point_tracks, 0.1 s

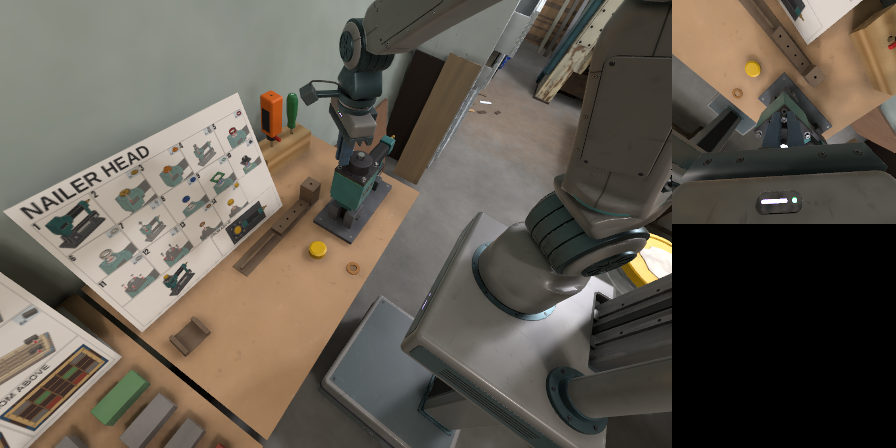R 14 -142 639, -16 59 80, -34 -79 51, 8. Base. Camera 650, 16 -59 -79
0: (353.1, 105.2, 0.543)
1: (343.9, 160.5, 0.632)
2: (339.2, 151.6, 0.646)
base: (0.000, 0.000, 0.000)

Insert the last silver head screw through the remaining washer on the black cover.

0: (352.5, 106.1, 0.545)
1: (343.3, 160.8, 0.634)
2: (338.9, 152.5, 0.647)
